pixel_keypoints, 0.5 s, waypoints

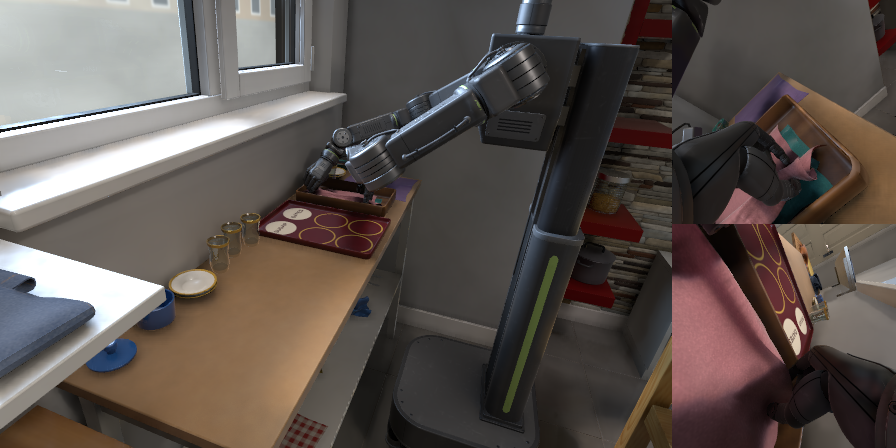R -80 -103 1355, -44 75 49, -33 37 -87, 12, tips 12 22 105, 13 57 106, 5 37 62, -8 33 55, -18 33 50. L 102 -69 1301, -5 89 45, -34 40 -85, 12, tips 13 -22 104, 13 -57 105, 5 -36 63, -8 -34 55, -18 -33 50. Base. Camera 514, 5 -90 -43

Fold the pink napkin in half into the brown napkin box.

R491400494479442498474449491t500497500i500502500m500499500r500501499l501500501 L534405495529463492533456498t500503500i500497500m500500500r500500500l500500500 B500500500
